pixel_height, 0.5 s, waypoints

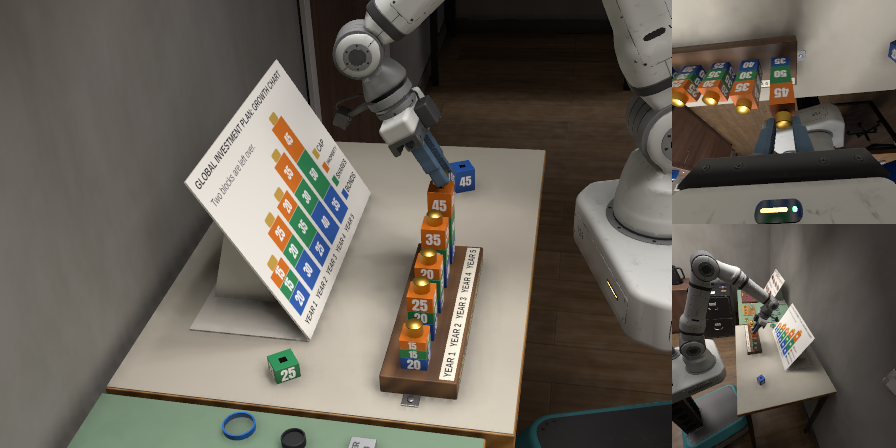R 100 676 1175, 49 87 -12, 24 0 97, 23. Base. Camera 861, -5 54 84, 100 8 0

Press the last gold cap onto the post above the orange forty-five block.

R441177175500500500477 B500500500
